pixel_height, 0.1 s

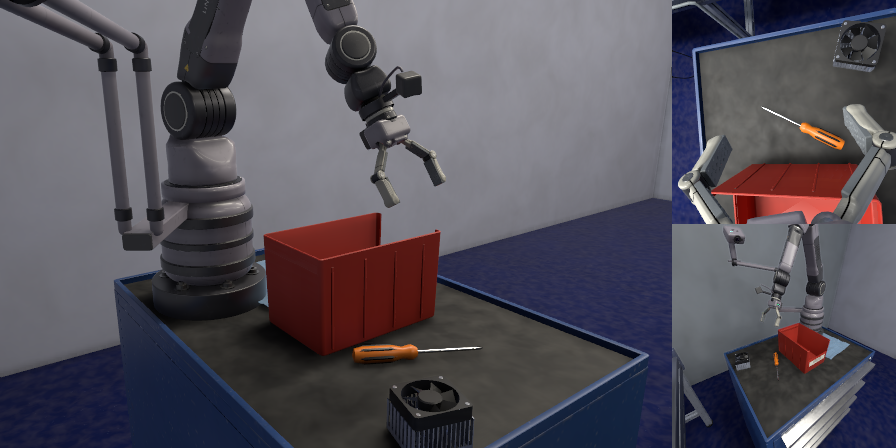R 105 151 710, 43 86 -27, -69 13 -71, 88. Camera 404, 0 26 97, 100 1 0

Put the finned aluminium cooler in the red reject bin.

R418229214503513507500
